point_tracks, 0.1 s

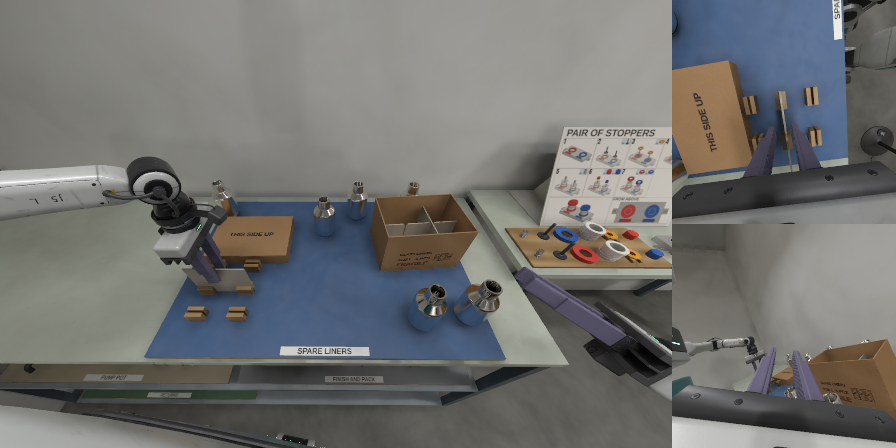R 311 92 358, -78 -57 25, 42 -18 89, 30. L -289 114 540, 0 71 71, 0 71 -71, 30. Base. Head 9 45. Camera 1330, 0 -71 -71
0: (611.9, 332.5, 0.328)
1: (535.9, 287.3, 0.336)
2: (524.7, 274.5, 0.380)
10: (192.6, 237.1, 0.456)
11: (211.0, 279.3, 0.523)
12: (218.9, 261.7, 0.558)
base: (0.000, 0.000, 0.000)
head: (0.154, 0.787)

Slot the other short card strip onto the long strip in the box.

0: (611.8, 332.6, 0.328)
1: (535.9, 287.3, 0.336)
2: (524.6, 274.5, 0.380)
10: (192.5, 237.2, 0.455)
11: (210.9, 279.3, 0.522)
12: (218.9, 261.7, 0.558)
